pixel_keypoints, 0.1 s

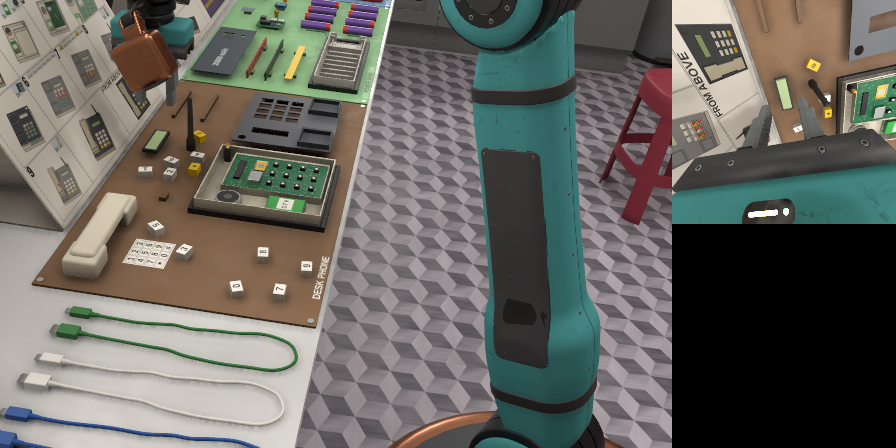R -276 -198 1210, -8 82 57, 99 14 -6, 37. Camera 635, 8 -82 -57

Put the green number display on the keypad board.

R318230518
